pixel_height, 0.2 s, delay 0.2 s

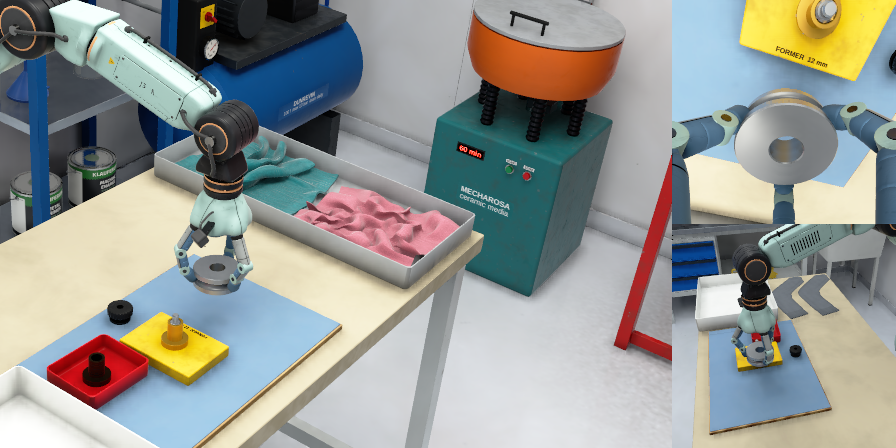R -80 961 1427, 1 100 0, -70 1 72, 60, tips 0 -37 145, 33 20 146, -34 19 146. Camera 1078, 6 51 86, 99 -11 0

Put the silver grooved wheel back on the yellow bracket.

R182291120500516500485t500531488i463476479m539479479
